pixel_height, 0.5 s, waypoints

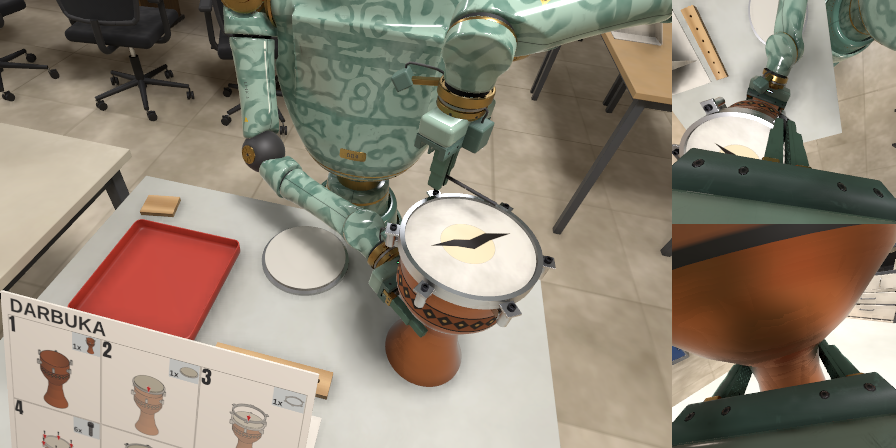R 207 603 373, 59 11 -80, -80 0 -60, 82. L 176 396 479, 0 100 1, 69 -1 72, 4. Base. Camera 732, 4 72 69, 100 -5 0

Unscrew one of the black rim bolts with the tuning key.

R438313129500500500490 L439179334499500499496 B500500500
